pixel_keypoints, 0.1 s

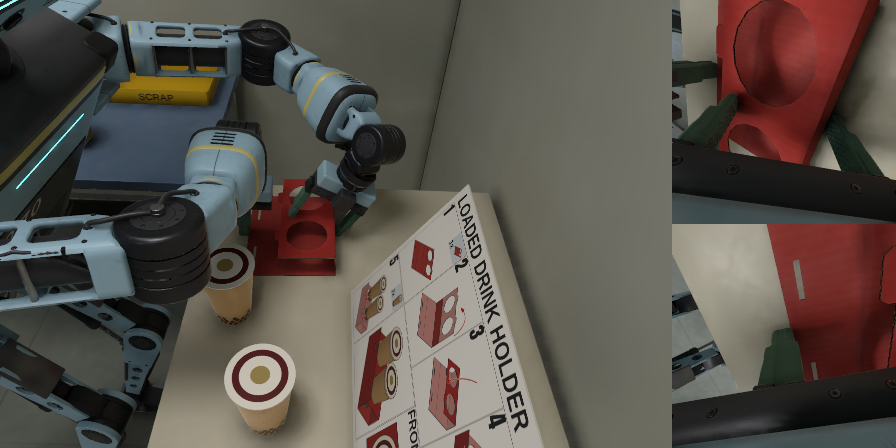R -181 8 950, -9 70 71, 100 4 8, 0. L -36 -8 938, -52 61 60, 85 35 39, 93. Base. Camera 702, 4 -70 -71

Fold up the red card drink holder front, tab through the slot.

R407435499405504499415504499 L514436506506512506454479504 B500500500
